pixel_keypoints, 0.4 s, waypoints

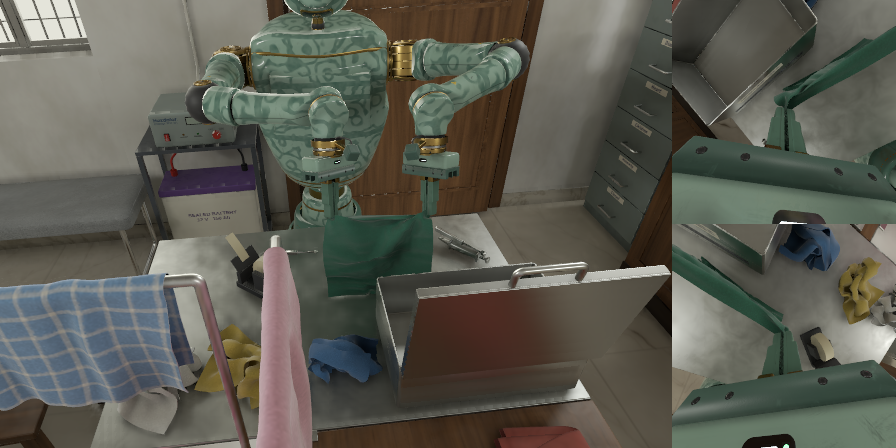R -11 -28 982, 4 95 30, -69 24 -69, 2. L 198 -33 977, 4 95 29, -66 -19 72, 2. Base. Camera 769, -3 -81 -59

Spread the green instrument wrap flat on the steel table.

R492382466499469459488473452 L596376469593465456599466460
